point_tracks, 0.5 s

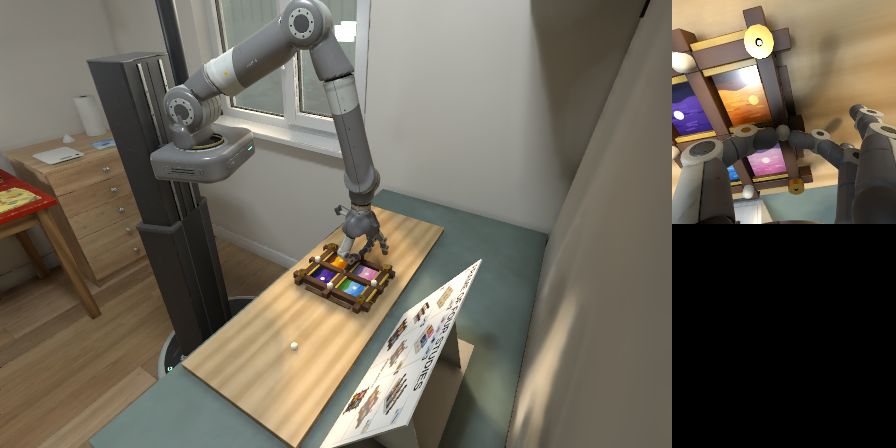R 72 108 1096, 0 84 54, 74 -36 57, 11, tips 0 -19 155, 30 94 176, 0 15 156, -30 95 176. Base. Camera 729, 1 -84 -54
0: (359.0, 225.2, 1.032)
1: (354.1, 258.8, 1.087)
2: (360.9, 254.7, 1.105)
3: (0.000, -0.019, 0.155)
4: (0.030, 0.094, 0.176)
5: (0.000, 0.015, 0.156)
6: (-0.030, 0.095, 0.176)
base: (0.000, 0.000, 0.000)

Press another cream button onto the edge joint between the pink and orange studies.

0: (359.1, 224.6, 1.030)
1: (355.2, 257.5, 1.088)
2: (359.6, 254.9, 1.100)
3: (0.000, -0.002, 0.149)
5: (0.000, -0.010, 0.146)
